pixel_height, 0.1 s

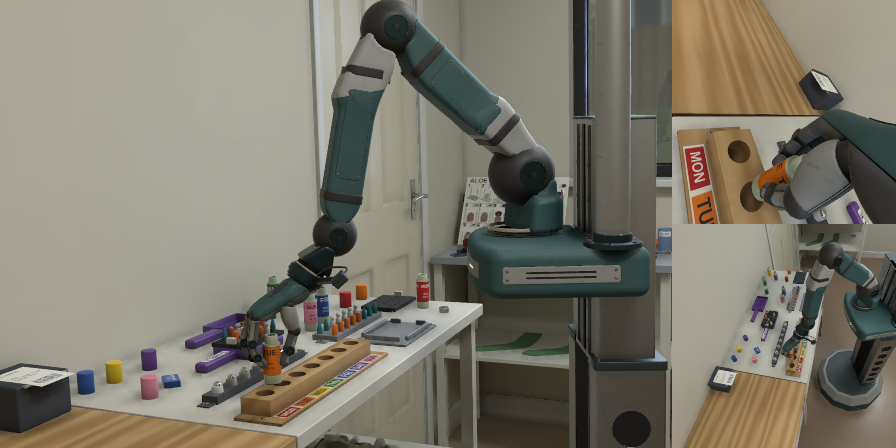R -123 411 1490, -3 100 0, -98 -3 -19, 21, tips 17 28 123, 21 63 124, 4 65 125. Base. Camera 487, 0 12 99, 100 4 0

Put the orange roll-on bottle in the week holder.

R273356080500500499485t500525491i499485495m501491497 B500500500
